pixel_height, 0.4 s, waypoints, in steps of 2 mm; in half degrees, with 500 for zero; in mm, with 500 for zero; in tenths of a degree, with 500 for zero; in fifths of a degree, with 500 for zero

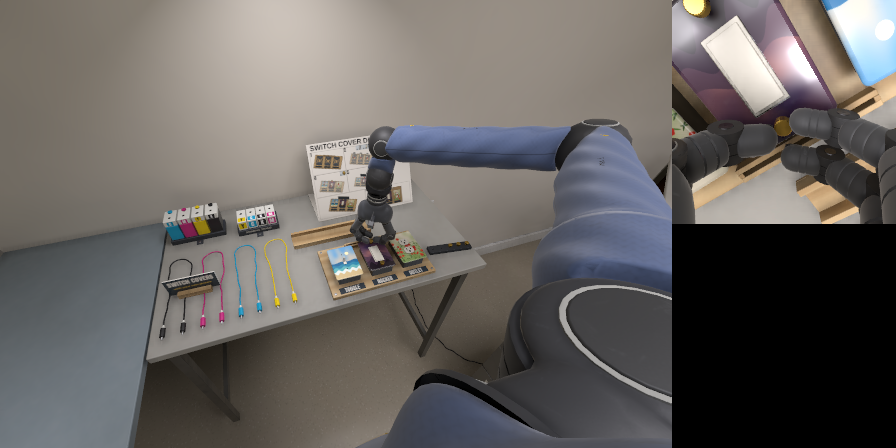R 120 718 678, -1 100 0, -94 -1 34, 5, tips 0 -17 159, 15 13 161, -15 9 160. Base. Head -32 43. Camera 1639, 0 69 73, 100 0 0

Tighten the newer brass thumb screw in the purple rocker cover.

R371240460500500500495t500517490i500486492m500490493 B500500500
